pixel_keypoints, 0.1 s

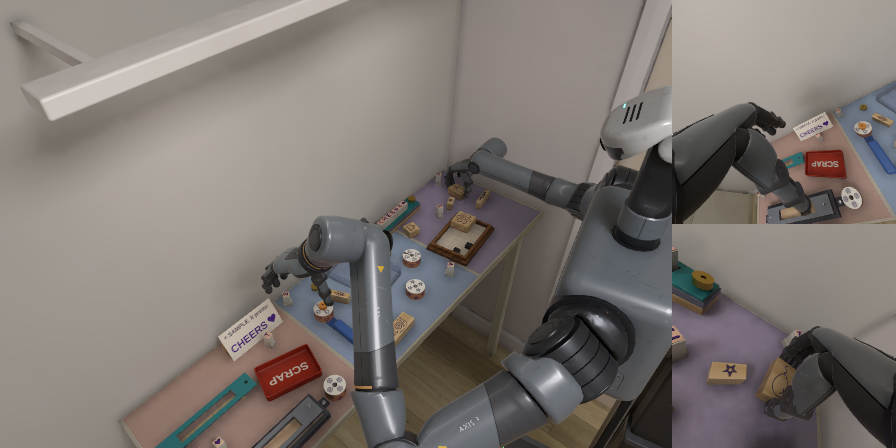R 428 -125 1689, 8 75 66, -57 -50 65, 56, tips 17 9 124, 27 81 125, 6 81 125, -13 40 66. L -65 128 953, 8 75 65, 84 31 -45, 96, tips 17 13 122, 29 -106 123, 6 -107 125, -18 -107 121. Base. Camera 1077, -8 -75 -66

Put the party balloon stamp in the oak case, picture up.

R623401498626449501614437495t500514499i500495499m500494499r500500498 L458529500 B500500500
